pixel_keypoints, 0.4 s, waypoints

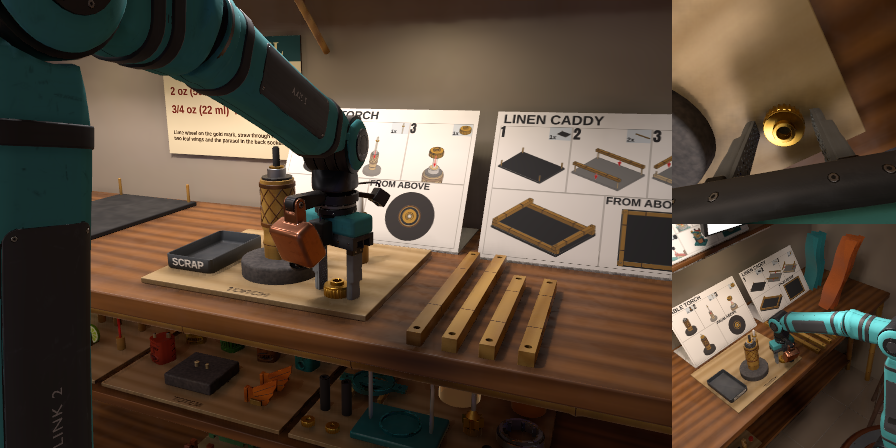R 2 97 942, 2 97 26, 73 17 -67, 58. Camera 364, -2 -97 -26

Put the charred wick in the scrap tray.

R474336443474442472510453472
